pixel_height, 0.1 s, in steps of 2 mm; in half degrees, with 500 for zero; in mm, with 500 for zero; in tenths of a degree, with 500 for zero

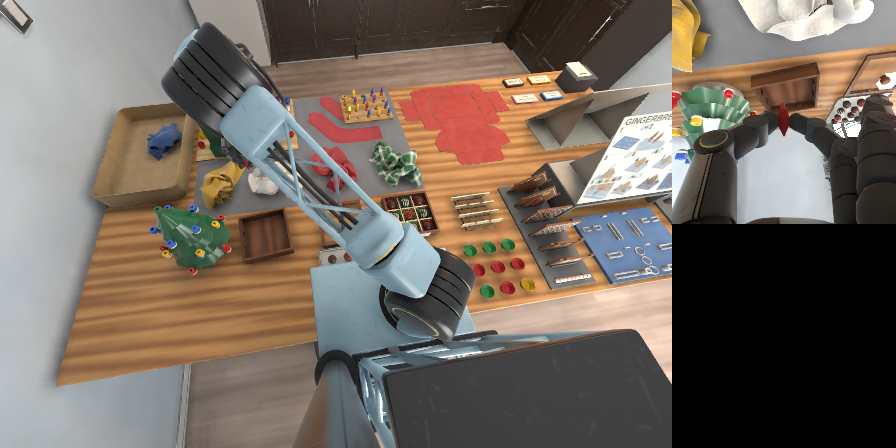R -311 668 559, 11 81 -58, 99 -12 3, 9, tips 0 -18 176, 30 101 174, 0 15 177, -30 94 176. Base. Camera 1655, 0 90 43, 100 0 0

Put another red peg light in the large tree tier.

R232175487499524501491t500509497i500506496m500488495r500500500 B500500500
